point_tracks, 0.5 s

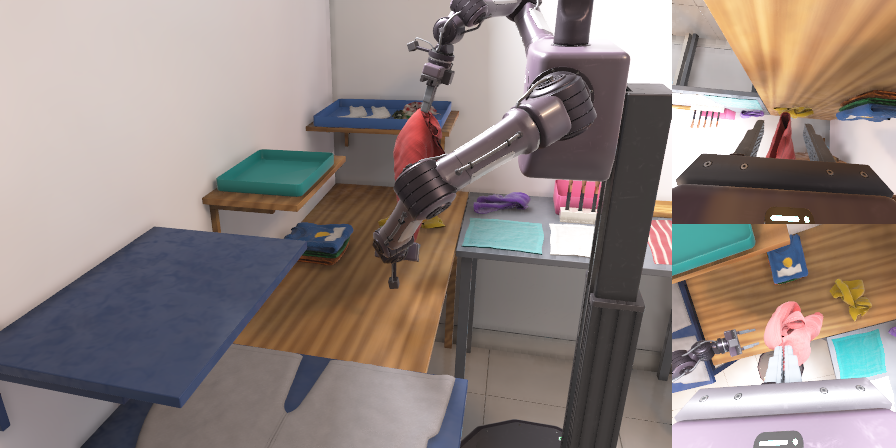R 249 -323 1579, -22 87 45, 45 -32 83, 2. L 188 82 1588, 27 13 95, -96 -8 28, 56. Base. Camera 1624, -3 -92 -39
0: (437.9, 63.2, 1.525)
1: (423.8, 106.9, 1.570)
2: (426.4, 105.7, 1.588)
10: (395.0, 248.9, 1.474)
11: (389.1, 251.2, 1.599)
12: (416.0, 253.8, 1.577)
base: (0.000, 0.000, 0.000)

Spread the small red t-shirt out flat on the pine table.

0: (438.0, 63.2, 1.525)
1: (424.0, 106.9, 1.570)
2: (426.3, 105.8, 1.587)
10: (397.5, 242.3, 1.525)
11: (391.7, 244.0, 1.651)
12: (417.8, 246.4, 1.629)
